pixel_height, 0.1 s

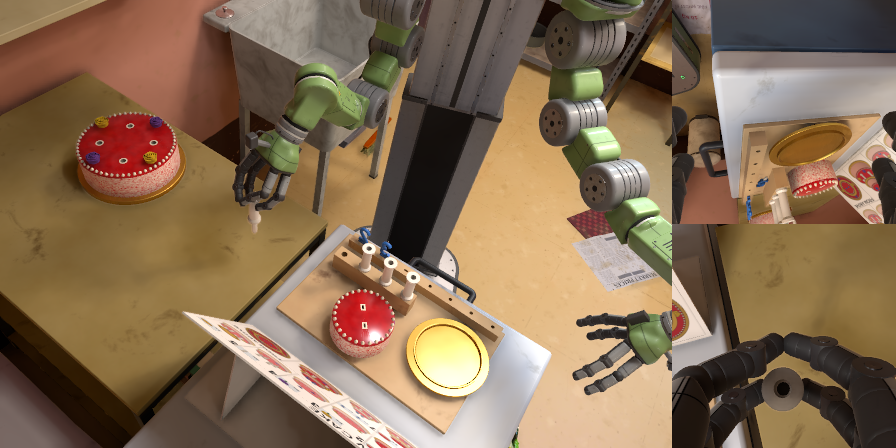R -98 777 695, -47 79 -40, -64 1 77, 0, tips 18 -6 146, 18 7 146, -18 15 147, -18 -17 147. L 567 875 443, -58 81 6, -43 -25 -87, 126, tips 19 74 146, 18 -74 146, -18 -74 146, -18 74 146. Base. Camera 990, 7 77 64, 100 -10 0

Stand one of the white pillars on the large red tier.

R221188218500520501500t500502499i500496498m500495498r500504499 L586353114t500500500i500500500m500501500r500499500 B500500500
